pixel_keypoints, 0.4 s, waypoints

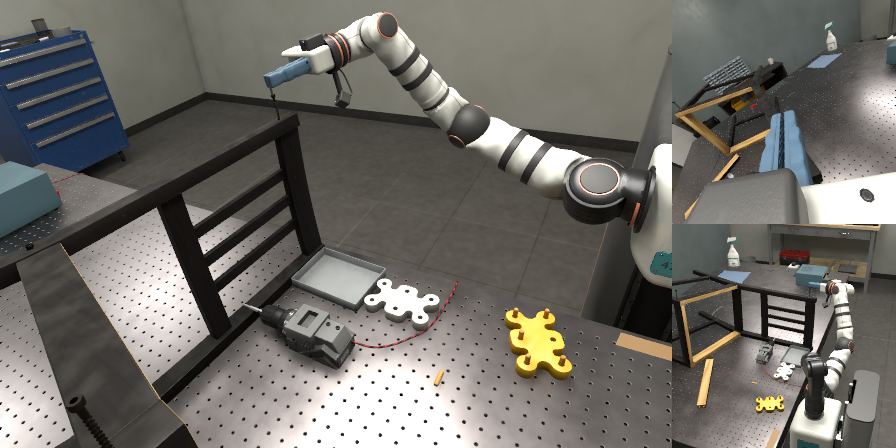R -113 -260 802, -80 50 -34, -53 -30 79, 3. Camera 627, -10 -82 -56

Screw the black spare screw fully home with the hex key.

R490242496440283504435282499
